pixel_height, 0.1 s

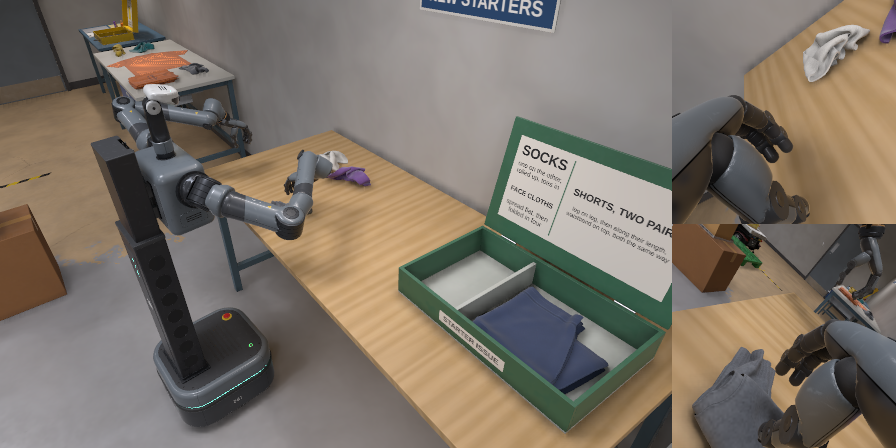R -229 984 1682, -18 97 15, -74 -24 63, 49, tips 16 14 124, 27 80 125, 6 80 125, -16 80 121. L -495 892 2030, 0 100 0, -74 0 -68, 47, tips 16 -15 124, 26 -78 125, 6 -78 124, -15 -78 121. Base. Camera 1076, -3 56 83, 100 6 0

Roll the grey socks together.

R298195093501505501508t500496500i501504500m500504500r499504500 L241142184500500500501t500500500i500500500m500500500r500500500 B500500500
